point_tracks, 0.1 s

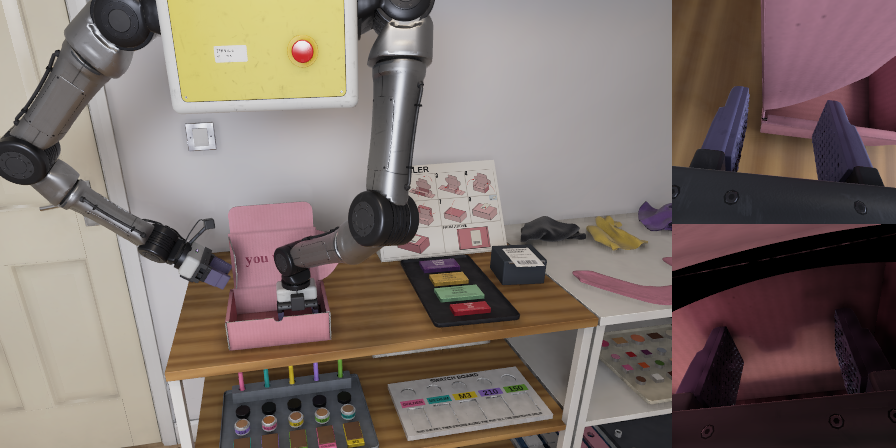R -93 240 1196, 3 93 37, 99 -8 11, 70. L -280 128 1197, 83 47 30, 13 36 -92, 50. Base. Camera 677, -3 -93 -37
0: (294.6, 276.7, 1.151)
1: (279.6, 321.3, 1.191)
2: (315.7, 317.6, 1.201)
10: (178.0, 252.6, 1.161)
11: (221.4, 280.9, 1.164)
12: (223.8, 268.1, 1.229)
base: (0.000, 0.000, 0.000)

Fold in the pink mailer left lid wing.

0: (294.6, 270.9, 1.146)
1: (278.8, 316.6, 1.182)
2: (316.4, 311.5, 1.198)
10: (160.7, 253.7, 1.145)
11: (203.6, 283.0, 1.160)
12: (206.0, 273.5, 1.206)
